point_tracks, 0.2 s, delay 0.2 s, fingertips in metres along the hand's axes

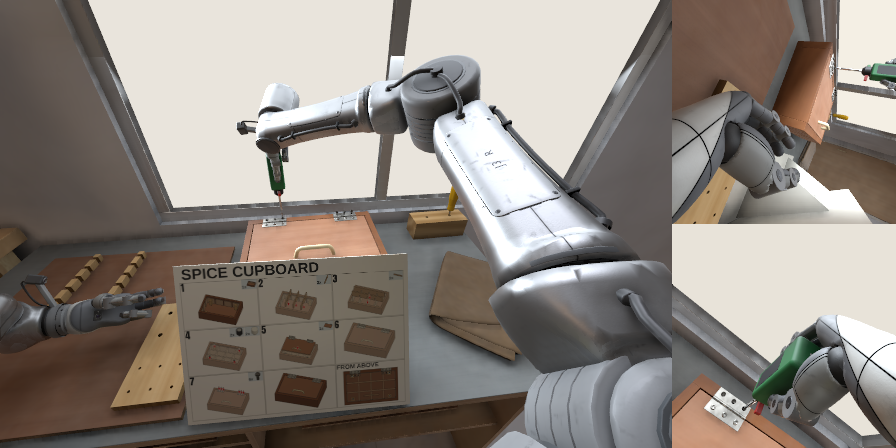R -175 -146 773, -5 82 58, -25 -57 78, 36, tips 15 27 133, 25 79 135, 6 79 135, -11 46 60. L -403 158 568, 94 -23 -23, -28 -19 -94, 24, tips 15 -30 134, 26 -70 135, 6 -70 136, -11 -44 71. Base. Head -26 35. Camera 593, 0 -82 -58
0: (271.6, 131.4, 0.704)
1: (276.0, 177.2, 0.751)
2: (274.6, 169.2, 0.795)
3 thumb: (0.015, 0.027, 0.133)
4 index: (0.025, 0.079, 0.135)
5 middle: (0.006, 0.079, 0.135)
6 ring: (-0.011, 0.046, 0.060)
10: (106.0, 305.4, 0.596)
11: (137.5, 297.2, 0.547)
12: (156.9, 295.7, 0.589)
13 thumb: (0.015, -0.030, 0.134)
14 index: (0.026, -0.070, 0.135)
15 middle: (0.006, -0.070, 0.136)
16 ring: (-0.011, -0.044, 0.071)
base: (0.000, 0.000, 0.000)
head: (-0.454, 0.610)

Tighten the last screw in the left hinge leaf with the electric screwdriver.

0: (272.1, 133.8, 0.708)
1: (276.2, 178.1, 0.760)
2: (275.2, 172.3, 0.793)
3 thumb: (0.022, 0.057, 0.123)
4 index: (0.024, 0.062, 0.131)
5 middle: (0.006, 0.065, 0.131)
6 ring: (-0.011, 0.045, 0.061)
10: (106.1, 305.3, 0.596)
11: (137.6, 297.1, 0.548)
12: (157.0, 295.6, 0.589)
